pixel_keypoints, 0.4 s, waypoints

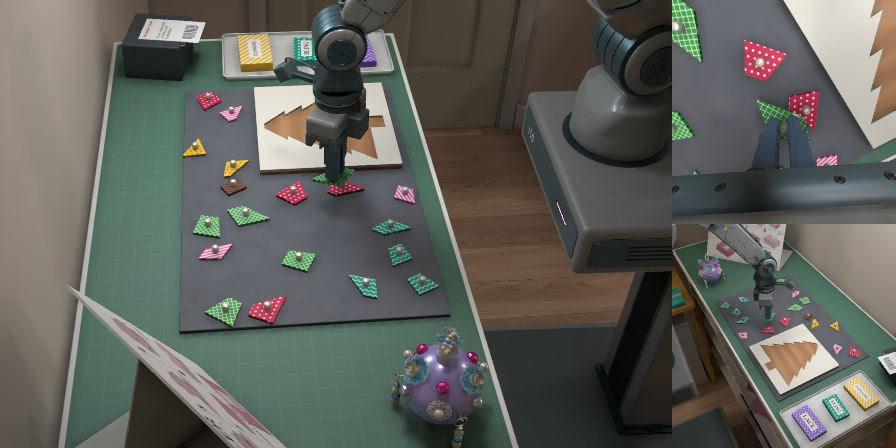R -2 -84 1371, -3 74 67, 42 -60 68, 9. Camera 924, 3 -74 -67

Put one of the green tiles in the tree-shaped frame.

R512292526511397525507383523
